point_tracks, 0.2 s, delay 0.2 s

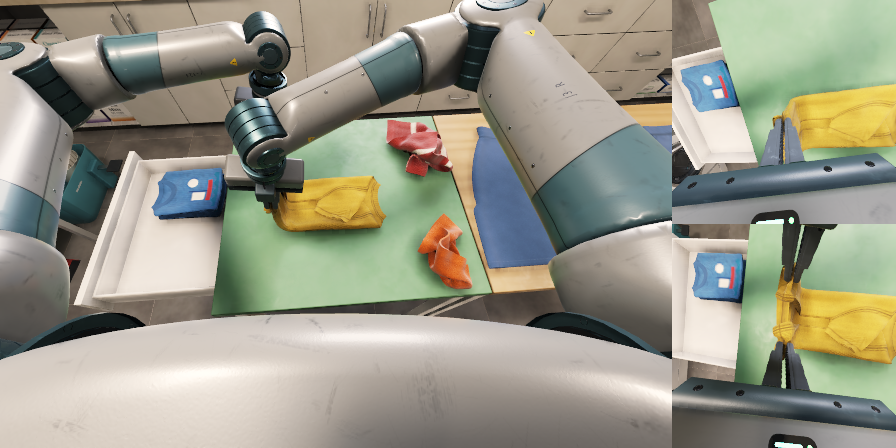R -147 -49 591, -18 27 95, 98 2 18, 7. L -160 -167 652, -17 52 84, 98 3 18, 4. Base. Head 0 63. Camera 1467, 0 -45 -89
0: (266.3, 178.8, 0.478)
1: (264.2, 201.4, 0.589)
2: (276.2, 201.8, 0.594)
10: (269.1, 114.8, 0.552)
11: (276.3, 156.6, 0.654)
12: (266.4, 155.9, 0.650)
base: (0.000, 0.000, 0.000)
head: (-0.001, 1.101)

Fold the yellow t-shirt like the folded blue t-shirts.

0: (294.5, 170.0, 0.457)
1: (283.0, 193.9, 0.566)
2: (295.1, 194.9, 0.573)
10: (293.7, 104.0, 0.530)
11: (294.0, 148.4, 0.633)
12: (283.1, 147.1, 0.627)
